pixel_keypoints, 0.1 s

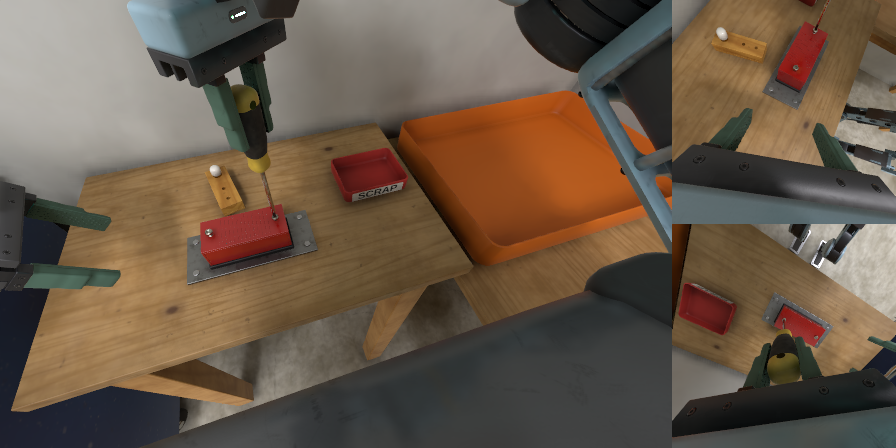R -95 -105 300, 1 61 79, -51 69 -52, 31. L -293 30 339, 49 24 84, 53 68 -50, 85. Base. Camera 399, 0 -59 -81

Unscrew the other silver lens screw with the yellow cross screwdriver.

R372147497420349471408362525 L119500502 B500500500
